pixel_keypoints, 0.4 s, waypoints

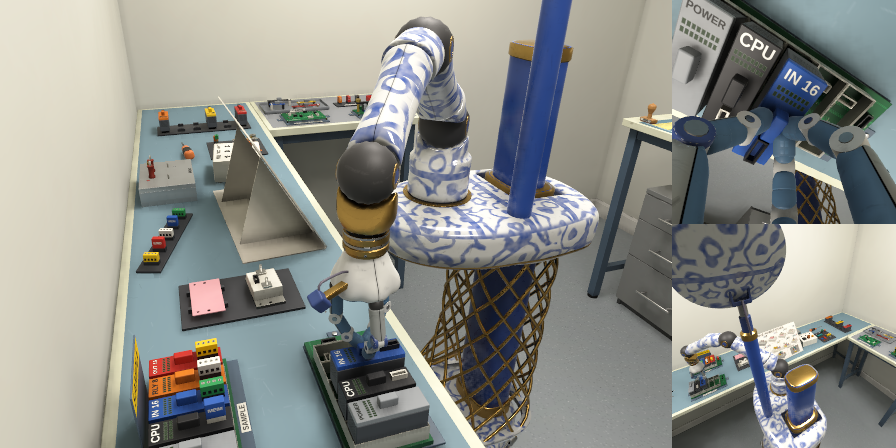R 38 165 725, 0 90 44, -33 -42 85, 5, tips 0 -18 145, 3 4 144, -7 4 143. Base. Camera 578, 0 -89 -45

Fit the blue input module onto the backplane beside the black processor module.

R527578509531701497520672519t500525485i471481471m527485476
